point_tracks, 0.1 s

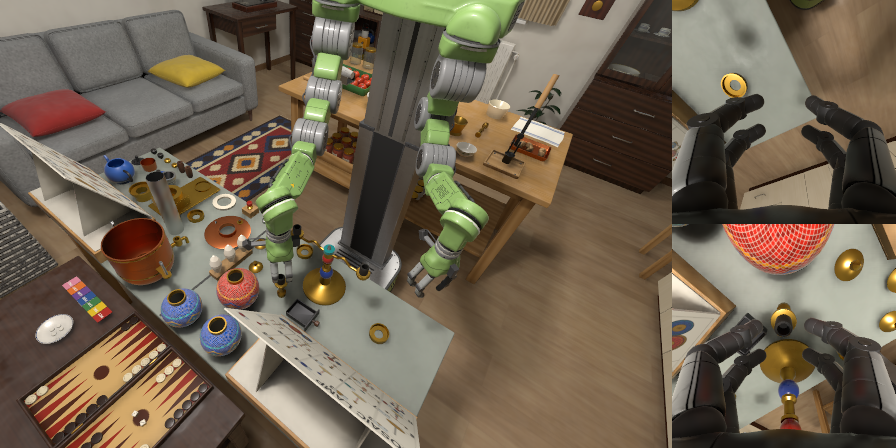R -158 130 895, -10 69 72, -22 -72 66, 42, tips 18 -29 147, 18 29 147, -18 29 147, -18 -29 147. L 245 164 846, -10 68 72, 91 -23 35, 42, tips 18 29 146, 18 -29 147, -18 -29 147, -18 29 147. Base. Camera 883, 10 -68 -72
0: (278.2, 241.5, 0.808)
1: (280.8, 277.7, 0.874)
2: (278.6, 259.9, 0.915)
3: (0.018, -0.029, 0.147)
4: (0.018, 0.029, 0.147)
5: (-0.018, 0.029, 0.147)
6: (-0.018, -0.029, 0.147)
10: (441.3, 256.8, 0.759)
11: (435.1, 280.4, 0.857)
12: (416.5, 287.2, 0.835)
13: (0.018, 0.029, 0.146)
14: (0.018, -0.029, 0.147)
15: (-0.018, -0.029, 0.147)
16: (-0.018, 0.029, 0.147)
base: (0.000, 0.000, 0.000)

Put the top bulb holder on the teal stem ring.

0: (278.4, 245.0, 0.819)
1: (281.0, 280.5, 0.885)
2: (278.7, 262.8, 0.926)
10: (441.4, 256.9, 0.759)
11: (435.1, 280.5, 0.857)
12: (416.5, 287.3, 0.835)
